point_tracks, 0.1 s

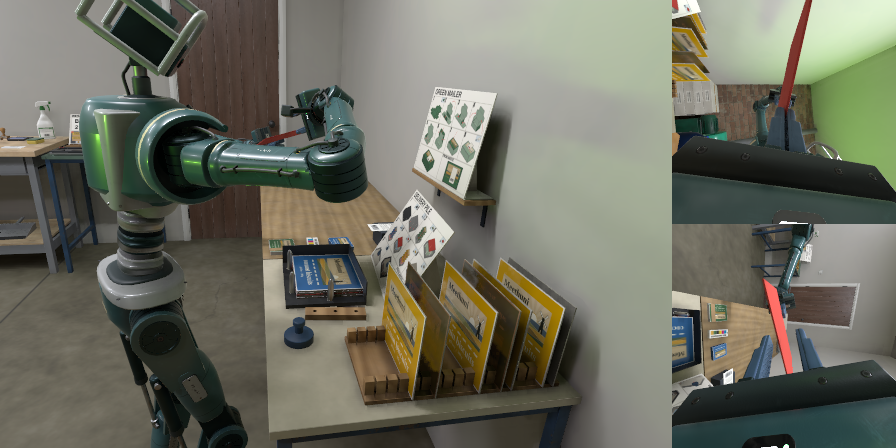R -97 -264 1087, -47 -2 88, -29 -94 -18, 33. L -178 -266 1319, 61 -4 -79, -28 -94 -17, 2. Base. Camera 651, 4 -94 -34
0: (317.6, 111.6, 0.982)
1: (300.6, 131.5, 1.092)
2: (294.3, 111.2, 1.083)
10: (260.4, 145.7, 1.414)
11: (277.3, 135.1, 1.317)
12: (279.4, 142.0, 1.321)
base: (0.000, 0.000, 0.000)

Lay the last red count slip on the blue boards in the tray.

0: (317.6, 111.6, 0.981)
1: (300.6, 131.4, 1.092)
2: (294.3, 111.2, 1.082)
10: (260.5, 145.7, 1.413)
11: (277.4, 135.3, 1.317)
12: (279.3, 141.5, 1.320)
base: (0.000, 0.000, 0.068)
